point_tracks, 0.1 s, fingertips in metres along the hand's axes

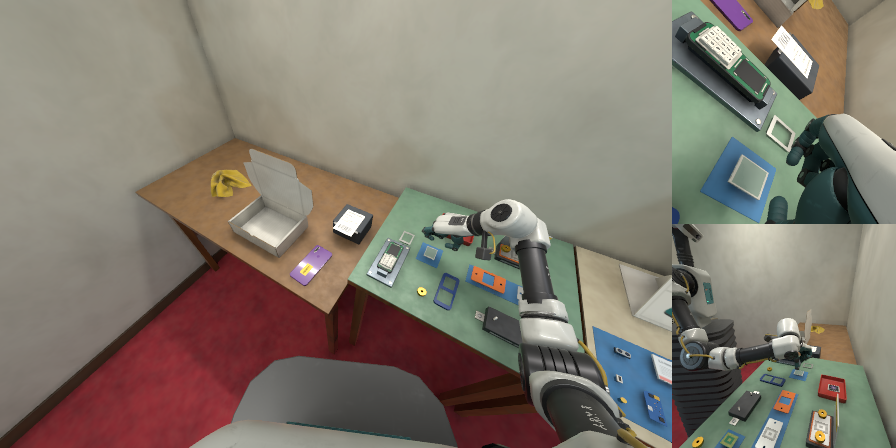R 325 61 707, 11 55 83, -82 -42 38, 19, tips 17 23 106, 17 71 107, 6 44 74, -10 40 66, -21 39 60. Base. Camera 629, -1 -66 -75
0: (450.0, 221.3, 0.607)
1: (444.2, 245.1, 0.699)
2: (431.7, 239.5, 0.715)
3 thumb: (0.017, 0.023, 0.106)
4 index: (0.017, 0.071, 0.107)
5 middle: (0.006, 0.044, 0.074)
6 ring: (-0.010, 0.040, 0.066)
7 little: (-0.021, 0.039, 0.060)
base: (0.000, 0.000, 0.000)

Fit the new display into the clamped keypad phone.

0: (445.4, 227.4, 0.618)
1: (439.5, 251.1, 0.709)
2: (427.3, 245.3, 0.724)
3 thumb: (0.017, 0.024, 0.106)
